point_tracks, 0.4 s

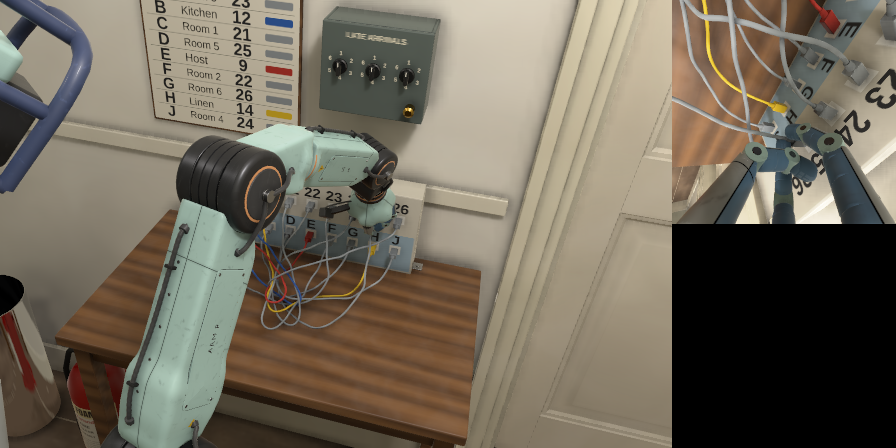R 76 7 1227, 8 45 89, 25 -87 42, 15, tips 0 26 111, 10 4 147, -9 4 147. Base. Camera 843, 6 -82 -57
0: (370.1, 197.9, 1.120)
1: (369.7, 233.7, 1.220)
2: (373.4, 218.9, 1.234)
3: (0.000, 0.026, 0.111)
4: (0.010, 0.004, 0.147)
5: (-0.009, 0.004, 0.147)
base: (0.000, 0.000, 0.000)

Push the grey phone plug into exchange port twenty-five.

0: (369.8, 196.7, 1.122)
1: (370.3, 229.4, 1.224)
2: (372.4, 220.9, 1.233)
3: (0.000, 0.026, 0.109)
4: (-0.001, 0.003, 0.142)
5: (-0.001, 0.003, 0.143)
